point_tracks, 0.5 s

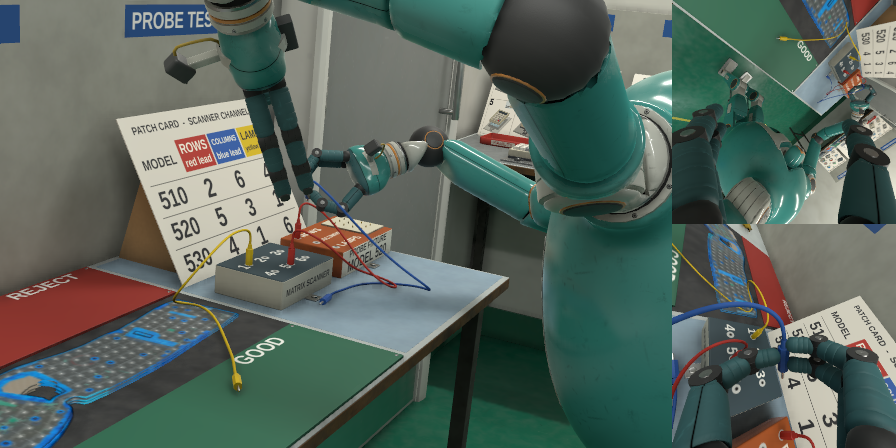R -51 -54 1587, -90 34 -26, -41 -85 32, 5, tips 0 -12 129, 12 10 130, -12 10 130. L -58 -90 974, 18 67 72, -23 -68 69, 126, tips 0 75 145, 12 -74 147, -12 -74 147. Base. Camera 542, 8 -96 -27
0: (368.9, 167.0, 1.618)
1: (307.4, 196.8, 1.583)
2: (301.4, 184.2, 1.591)
3: (0.000, -0.012, 0.129)
4: (0.012, 0.010, 0.130)
5: (-0.012, 0.010, 0.130)
10: (249.6, 39.5, 0.887)
11: (265.3, 92.6, 1.024)
12: (292.0, 181.3, 0.923)
13: (0.000, 0.075, 0.145)
14: (0.012, -0.074, 0.147)
15: (-0.012, -0.074, 0.147)
base: (0.000, 0.000, 0.000)

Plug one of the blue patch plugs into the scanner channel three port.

0: (350.0, 196.7, 1.640)
1: (280.9, 202.9, 1.617)
2: (280.0, 197.4, 1.634)
3: (0.000, -0.005, 0.125)
4: (0.012, 0.004, 0.127)
5: (-0.012, 0.003, 0.127)
10: (249.4, 39.7, 0.887)
11: (265.1, 92.7, 1.024)
12: (291.9, 181.4, 0.923)
